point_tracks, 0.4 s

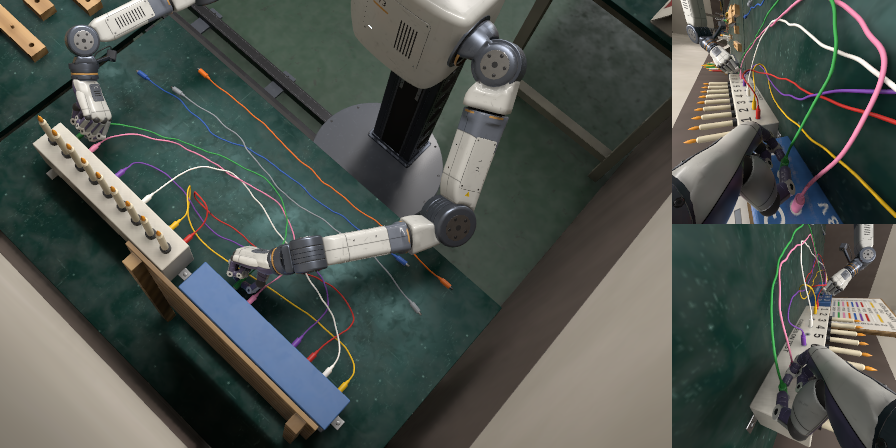R -603 -209 1567, -58 71 39, 74 66 -11, 2, tips 18 34 107, 18 56 109, 6 45 63, -10 43 56, -22 42 51. L -219 137 1476, -51 74 44, 69 65 -31, 1, tips 18 -35 106, 18 -58 108, 7 -45 63, -10 -43 55, -22 -42 51. Base. Camera 1490, 9 -35 -93
0: (103.4, 95.3, 1.520)
1: (78.0, 132.3, 1.569)
2: (84.4, 138.2, 1.566)
3: (0.018, 0.034, 0.107)
4: (0.018, 0.056, 0.109)
5: (0.006, 0.045, 0.063)
6: (-0.010, 0.043, 0.056)
7: (-0.022, 0.042, 0.051)
10: (261.5, 245.2, 1.423)
11: (239.9, 287.5, 1.472)
12: (233.8, 281.0, 1.479)
13: (0.018, -0.035, 0.106)
14: (0.018, -0.058, 0.108)
15: (0.007, -0.045, 0.063)
16: (-0.010, -0.043, 0.055)
17: (-0.022, -0.042, 0.051)
base: (0.000, 0.000, 0.000)

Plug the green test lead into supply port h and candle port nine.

0: (102.1, 96.4, 1.519)
1: (76.8, 133.5, 1.567)
2: (82.9, 139.1, 1.565)
3: (0.019, 0.045, 0.100)
4: (0.020, 0.044, 0.102)
5: (0.006, 0.044, 0.063)
6: (-0.010, 0.044, 0.056)
7: (-0.021, 0.041, 0.052)
10: (260.5, 246.7, 1.422)
11: (238.9, 288.9, 1.471)
12: (232.9, 282.7, 1.477)
13: (0.019, -0.045, 0.101)
14: (0.020, -0.049, 0.103)
16: (-0.011, -0.043, 0.055)
